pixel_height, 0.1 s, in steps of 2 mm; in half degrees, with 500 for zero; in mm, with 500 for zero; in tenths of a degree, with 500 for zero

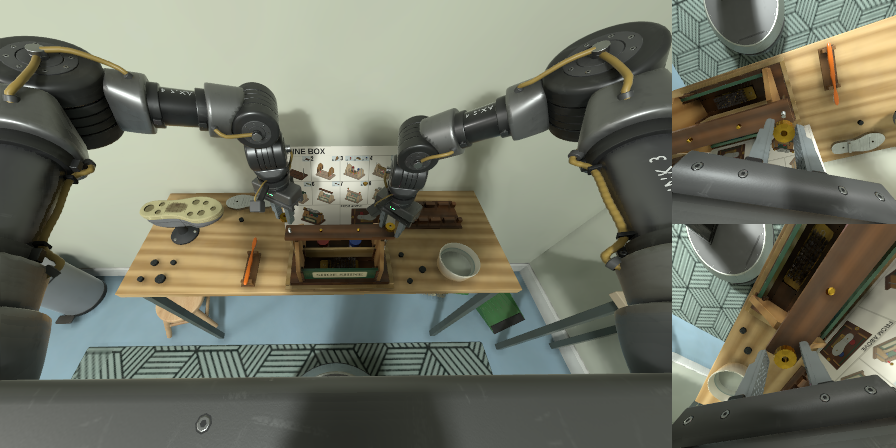R 157 563 405, 0 100 -1, -73 0 68, 44. L -137 503 399, 0 100 -1, -87 0 49, 27. Base. Camera 1552, 0 80 60, 100 0 0

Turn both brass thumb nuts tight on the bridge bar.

R389227495 L285216522500500500473 B500500500
